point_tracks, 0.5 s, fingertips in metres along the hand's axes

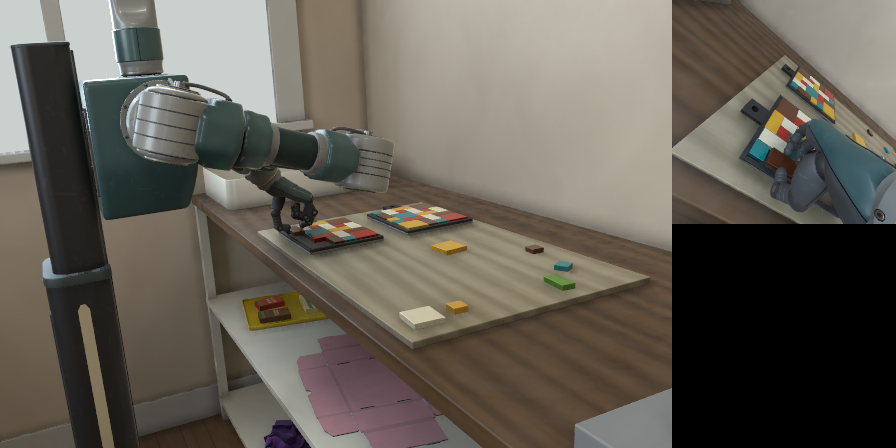R -89 17 1414, 6 96 28, 91 -17 39, 11, tips 18 29 107, 18 64 108, 7 45 62, -10 43 56, -22 42 51. Base. Camera 400, -7 -96 -25
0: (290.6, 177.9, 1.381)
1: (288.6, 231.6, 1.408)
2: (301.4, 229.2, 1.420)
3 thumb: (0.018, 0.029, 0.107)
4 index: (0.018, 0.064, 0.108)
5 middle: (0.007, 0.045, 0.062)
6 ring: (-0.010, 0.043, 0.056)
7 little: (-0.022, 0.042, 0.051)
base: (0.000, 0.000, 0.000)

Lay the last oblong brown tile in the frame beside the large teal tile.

0: (290.7, 179.7, 1.384)
1: (291.0, 232.8, 1.413)
2: (299.3, 231.3, 1.421)
3 thumb: (0.018, 0.036, 0.103)
4 index: (0.019, 0.056, 0.105)
6 ring: (-0.010, 0.044, 0.055)
